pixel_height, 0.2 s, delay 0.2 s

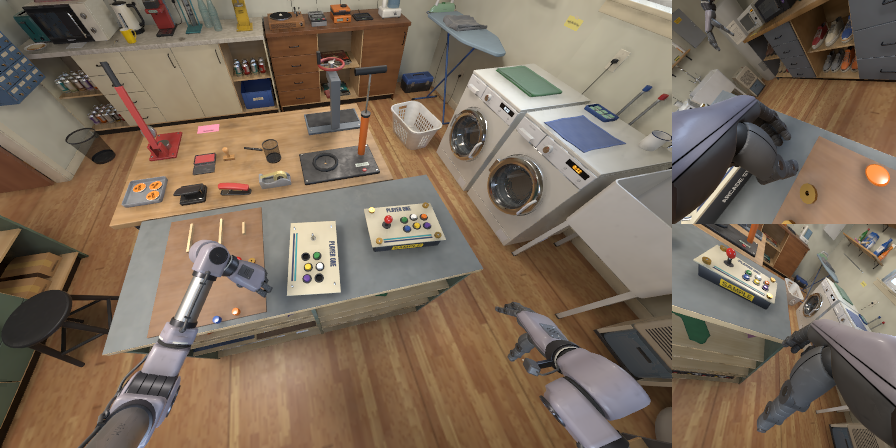R 459 661 81, 0 100 0, 20 0 98, 96, tips 15 -12 123, 26 105 124, 5 106 125, -16 106 122, -40 102 103. L -267 765 223, 0 100 0, -95 0 31, 30, tips 15 -24 124, 22 -69 125, 5 -69 125, -11 -40 66, -27 -38 59. Base. Head 11 57. Camera 855, 0 84 54, 100 0 0

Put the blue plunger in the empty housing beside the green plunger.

R507331194500500500500 L227306082499521500500t500500500i500501500m500500500r500500500l500500500 E499500
